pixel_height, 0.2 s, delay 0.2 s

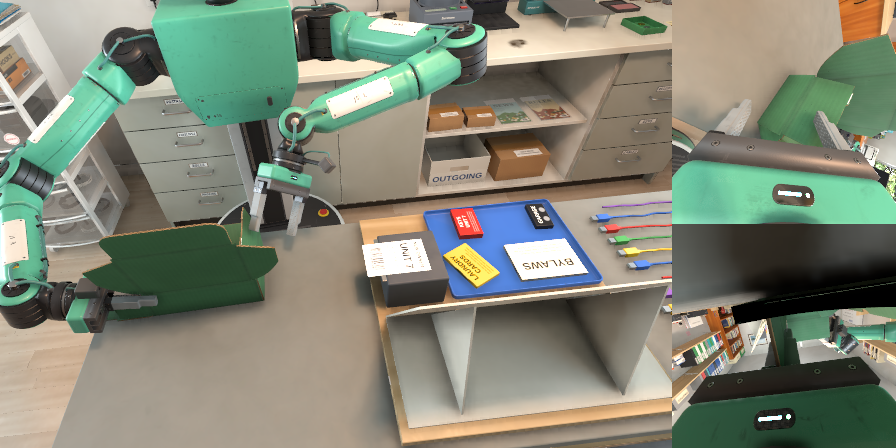R -377 602 422, 98 18 13, -14 2 99, 3. L -155 569 561, -26 70 -67, -57 -67 -48, 93. Base. Camera 659, -4 71 70, 100 5 0

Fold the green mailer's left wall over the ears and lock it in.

R151297055500500503497 L266219085515467517515 B500500500
